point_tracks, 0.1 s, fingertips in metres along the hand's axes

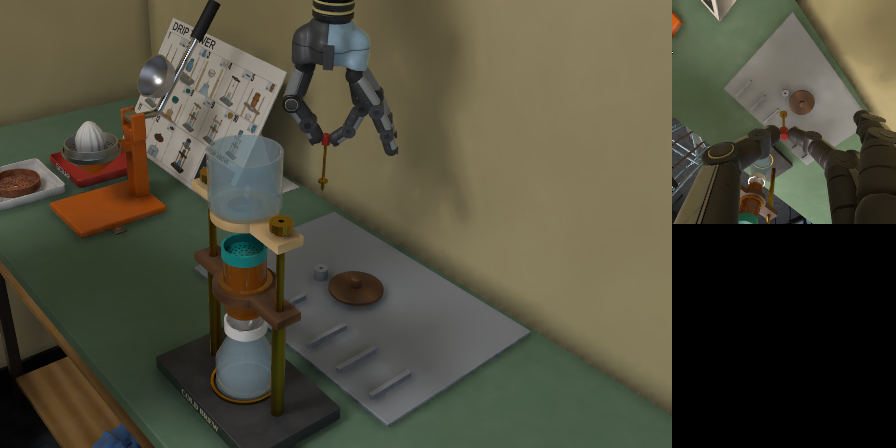R -15 -143 1179, -6 86 51, 100 8 -2, 8, tips 0 -17 175, 30 99 175, 0 14 177, -30 100 174. Base. Camera 771, 6 -86 -51
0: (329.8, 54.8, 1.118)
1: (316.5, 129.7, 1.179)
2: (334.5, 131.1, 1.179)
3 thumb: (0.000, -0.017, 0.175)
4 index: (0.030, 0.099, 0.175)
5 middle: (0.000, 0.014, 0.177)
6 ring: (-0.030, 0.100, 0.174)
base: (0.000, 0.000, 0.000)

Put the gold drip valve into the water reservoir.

0: (325.2, 26.9, 1.069)
1: (313.7, 106.7, 1.130)
2: (327.2, 107.9, 1.130)
3 thumb: (0.000, -0.009, 0.173)
4 index: (0.030, 0.098, 0.176)
5 middle: (0.000, 0.003, 0.173)
6 ring: (-0.030, 0.097, 0.175)
